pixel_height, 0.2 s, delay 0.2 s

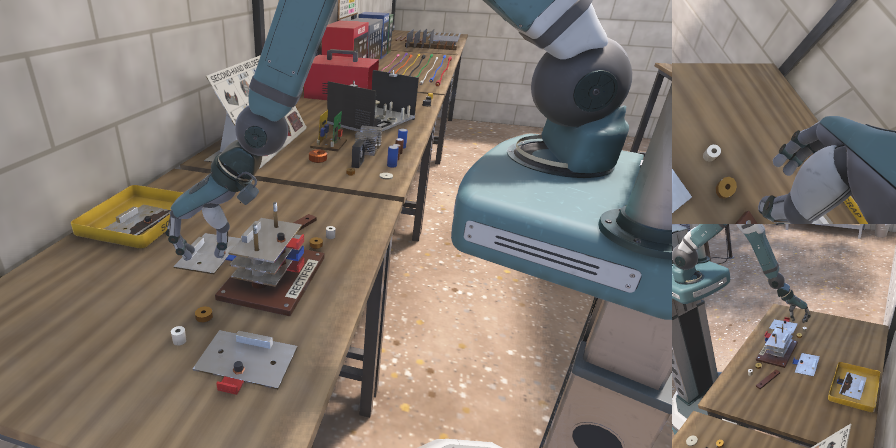R -213 422 653, 2 100 3, -100 2 5, 35, tips 15 21 124, 24 71 125, 6 72 125. Base. Camera 552, 1 49 87, 100 -2 0

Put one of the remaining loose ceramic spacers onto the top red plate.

R176301076500485502499t500499500m500500500 B500500500
